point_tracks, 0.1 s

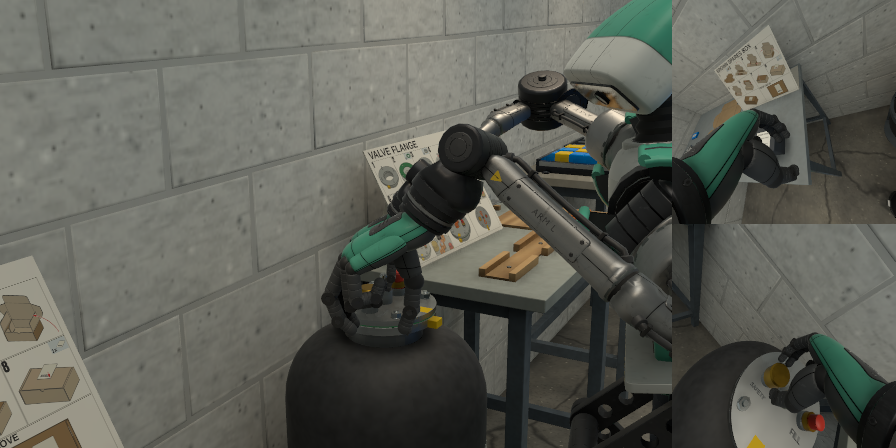R 65 111 1473, 3 96 27, -97 -3 24, 44, tips 15 18 124, 24 76 125, 6 76 125, -10 40 66, -21 39 60. L 47 110 890, 4 96 26, 98 1 -18, 44, tips 15 -17 125, 24 -76 125, 6 -77 125, -10 -40 66, -22 -39 60. Base. Camera 567, -3 -97 -26
0: (368.6, 220.7, 1.441)
1: (386.9, 283.7, 1.466)
2: (353.4, 282.0, 1.481)
3: (0.015, 0.018, 0.124)
4: (0.024, 0.076, 0.125)
5: (0.006, 0.076, 0.125)
6: (-0.010, 0.040, 0.066)
7: (-0.021, 0.039, 0.060)
10: (374.5, 217.7, 0.858)
11: (405.5, 321.9, 0.884)
12: (348.7, 319.9, 0.895)
13: (0.015, -0.017, 0.125)
14: (0.024, -0.076, 0.125)
15: (0.006, -0.077, 0.125)
16: (-0.010, -0.040, 0.066)
17: (-0.022, -0.039, 0.060)
base: (0.000, 0.000, 0.000)

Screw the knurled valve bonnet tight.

0: (368.1, 221.4, 1.446)
1: (386.1, 282.9, 1.478)
2: (351.9, 284.3, 1.475)
6: (-0.010, 0.040, 0.065)
10: (374.1, 217.2, 0.858)
11: (405.0, 321.5, 0.884)
12: (348.3, 319.4, 0.895)
16: (-0.010, -0.040, 0.067)
17: (-0.021, -0.040, 0.059)
